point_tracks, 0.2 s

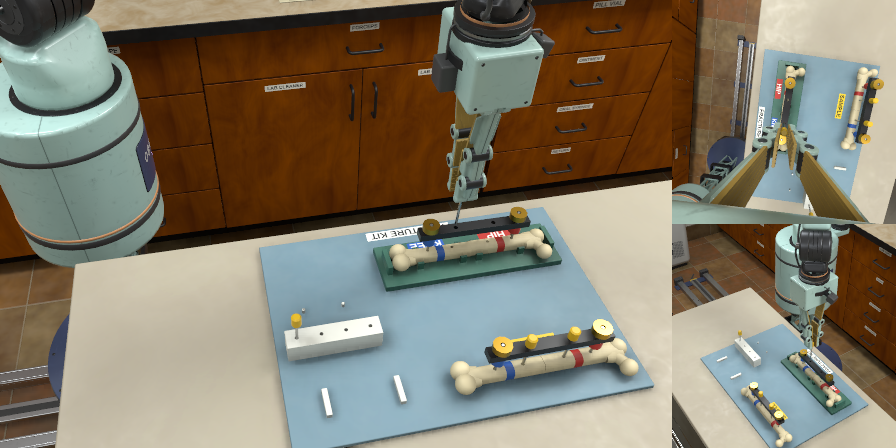R 181 -59 901, 1 69 72, 21 71 -68, 12. Base. Camera 775, 1 -70 -71
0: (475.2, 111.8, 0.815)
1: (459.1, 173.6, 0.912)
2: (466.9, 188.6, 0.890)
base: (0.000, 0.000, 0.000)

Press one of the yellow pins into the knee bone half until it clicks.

0: (475.7, 113.7, 0.814)
1: (460.9, 177.9, 0.908)
2: (465.7, 187.3, 0.895)
